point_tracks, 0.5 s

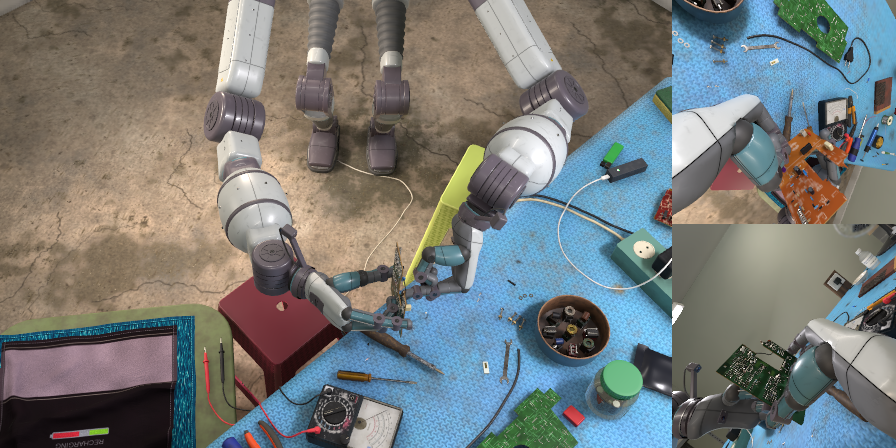R 110 134 1446, 100 -9 3, 9 72 -68, 73, tips 17 -8 153, 22 118 156, 7 54 136. L 134 121 1469, -90 43 5, -39 -75 -54, 0, tips 29 -54 100, 26 -61 154, 8 -55 93. Camera 1397, 0 -56 -83
0: (329.7, 303.0, 1.442)
1: (392.4, 277.2, 1.478)
2: (399.6, 317.7, 1.414)
3: (0.017, -0.008, 0.153)
4: (0.022, 0.118, 0.156)
5: (0.007, 0.054, 0.136)
10: (467.9, 261.3, 1.463)
11: (406.5, 285.2, 1.463)
12: (410.1, 292.9, 1.474)
13: (0.029, -0.054, 0.100)
14: (0.026, -0.061, 0.154)
15: (0.008, -0.055, 0.093)

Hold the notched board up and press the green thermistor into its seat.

0: (336.0, 301.7, 1.443)
1: (399.2, 279.0, 1.473)
2: (405.2, 312.6, 1.420)
3: (0.022, 0.025, 0.157)
4: (0.023, 0.086, 0.157)
5: (0.007, 0.051, 0.138)
10: (458.7, 263.1, 1.463)
11: (396.9, 286.1, 1.463)
12: (400.5, 293.8, 1.474)
13: (0.030, -0.055, 0.100)
14: (0.025, -0.065, 0.155)
15: (0.008, -0.054, 0.093)
